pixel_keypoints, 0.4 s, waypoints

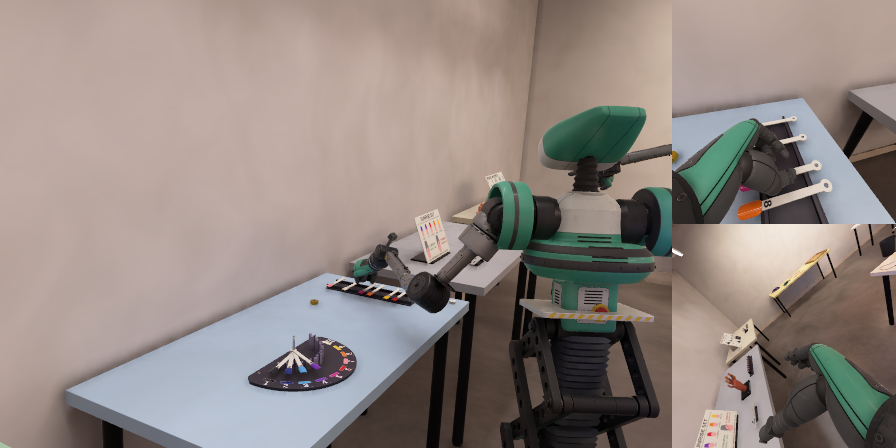R 850 -165 1980, -41 15 90, 91 8 40, 96, tips 15 -12 123, 21 106 124, 4 106 125, -13 107 122, -28 104 102. L 118 207 2136, 18 70 69, 89 18 -41, 7, tips 15 -31 125, 16 -63 126, 6 -43 74, -10 -41 66, -22 -39 59. Base. Camera 677, 4 -98 -20

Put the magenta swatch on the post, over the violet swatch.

R775414500733424500758429500 L527561502536594501527590503t500500500i499499500m500500500r500500500l501500499 B500500500
